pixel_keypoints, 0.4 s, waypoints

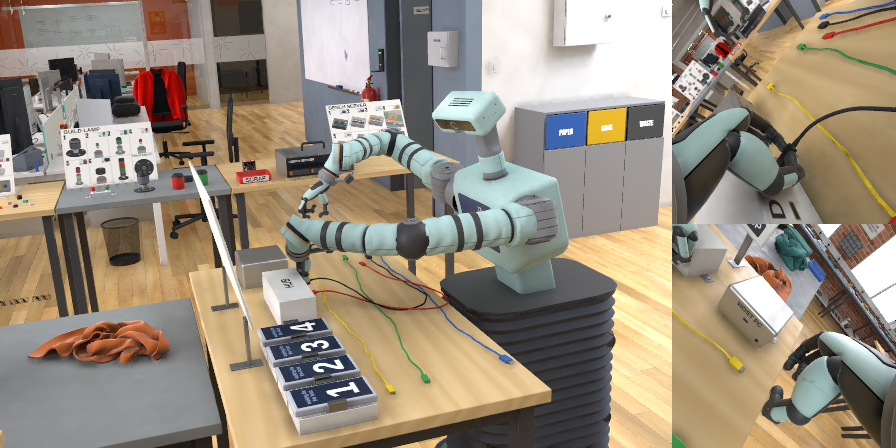R -64 -15 2091, 6 96 28, -96 13 -25, 14, tips 14 21 90, 14 58 91, 5 37 63. L -82 157 1849, 8 95 30, 18 29 -94, 1, tips 19 -29 90, 16 -48 91, 6 -38 52. Base. Camera 696, -5 -96 -28

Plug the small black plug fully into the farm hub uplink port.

R475433500481490499473492500t500499500i500500500m500500500 L465523500470588502469586498t498485493i503515490m500501501 B501500500
